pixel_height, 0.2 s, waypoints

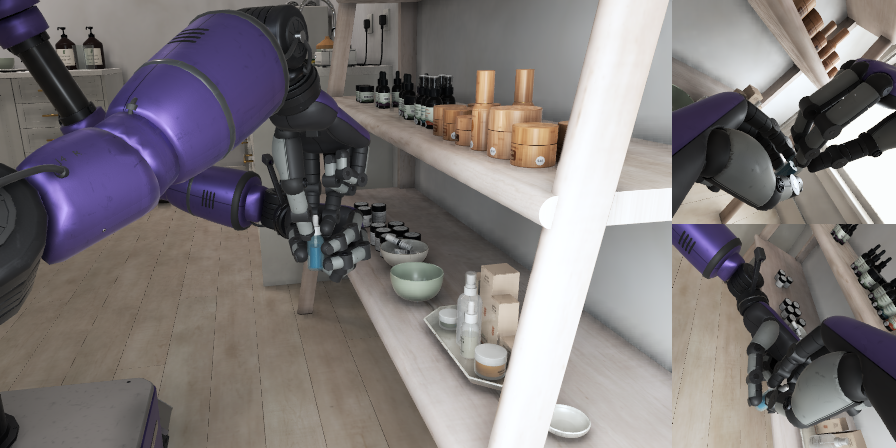R -44 280 931, 4 100 -4, 37 2 93, 2, tips 35 69 216, 43 101 220, 9 93 217, -18 75 98, -39 74 89. L -41 334 936, -17 8 -98, -98 1 17, 21, tips 28 -56 218, 40 -103 218, 11 -105 217, -17 -75 98, -39 -73 89. Camera 487, -1 29 96, 100 3 0

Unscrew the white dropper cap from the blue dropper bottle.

R314223209501468502498t488523491i496481493m501493496r499501499l501500500 L317252153502510500486t500468489i499510497m500510497r500500499l501501500
